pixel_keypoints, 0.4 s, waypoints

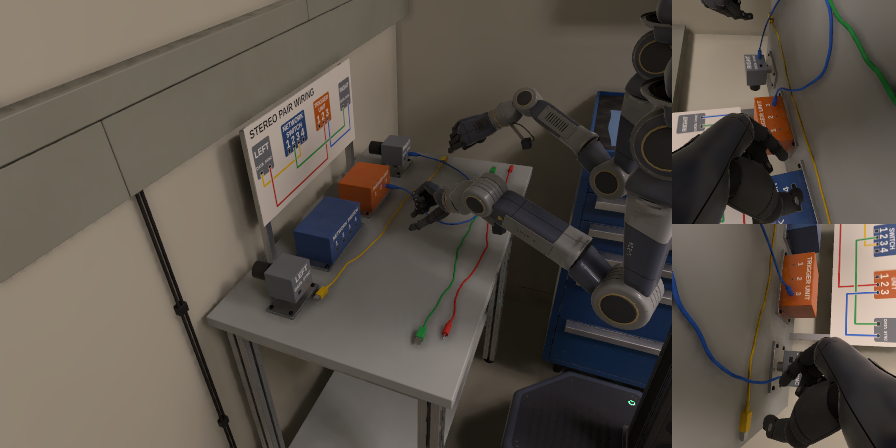R 366 -226 1446, -25 28 93, -91 27 -33, 23, tips 15 19 125, 15 70 125, 7 44 74, -10 40 66, -21 39 60. L 189 -10 1155, -66 51 55, -19 59 -78, 20, tips 15 -22 124, 15 -73 125, 7 -43 74, -10 -40 66, -21 -39 60. Base. Camera 736, -9 -82 -56

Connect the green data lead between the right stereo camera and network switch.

R648362487641389486631391496t500506500i500496500m499500500r500500501l501500500 L617478430583545412578535402t501485497i502518497m500500498r500500499l500500499 B500500500
